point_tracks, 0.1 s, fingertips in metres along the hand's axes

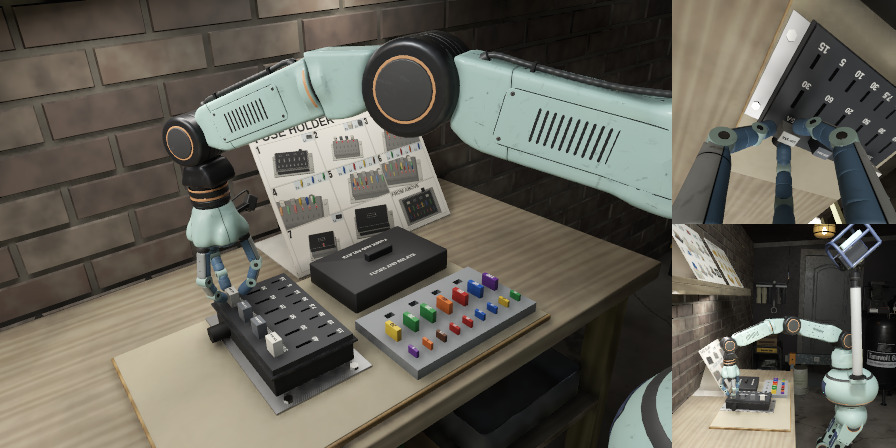R -172 104 865, 11 92 39, 54 28 -80, 24, tips 0 -19 146, 18 10 146, -18 10 146. Base. Camera 555, -6 -89 -44
0: (214.6, 219.2, 0.819)
1: (224.0, 282.3, 0.883)
2: (234.2, 292.3, 0.848)
3 thumb: (0.000, -0.019, 0.146)
4 index: (0.018, 0.010, 0.146)
5 middle: (-0.018, 0.010, 0.146)
base: (0.000, 0.000, 0.000)

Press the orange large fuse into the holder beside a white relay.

0: (214.3, 217.7, 0.818)
1: (223.5, 280.8, 0.882)
2: (234.2, 291.3, 0.846)
3 thumb: (0.000, -0.021, 0.146)
4 index: (0.019, 0.010, 0.146)
5 middle: (-0.019, 0.011, 0.146)
